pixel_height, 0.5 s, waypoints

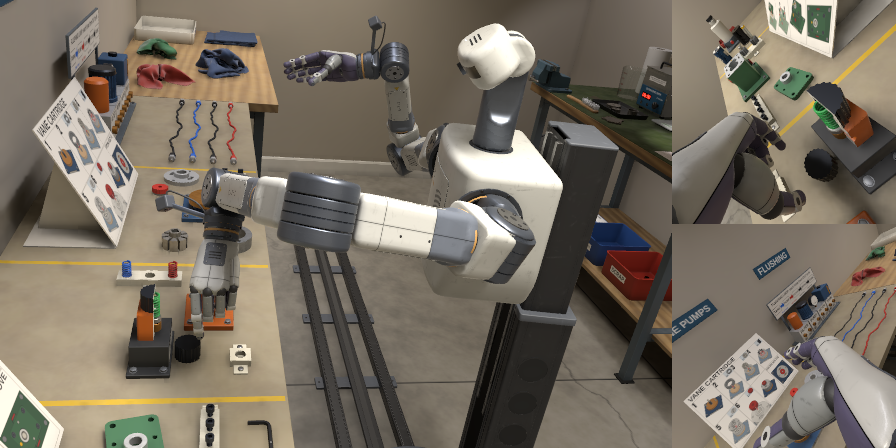R -43 357 1520, -80 35 -48, -53 -5 85, 96, tips 15 -12 123, 21 106 124, 4 106 125, -13 107 122, -28 104 102. L -152 647 916, 0 100 0, 0 0 100, 36, tips 15 -11 124, 15 -82 125, 6 -43 74, -10 -41 66, -21 -39 59. Base. Camera 724, 5 44 90, 99 -11 0

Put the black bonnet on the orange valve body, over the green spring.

R300073367500500500500 L188335041501501500498t500498500i500501500m500500500r500500500l500500500 B500500500
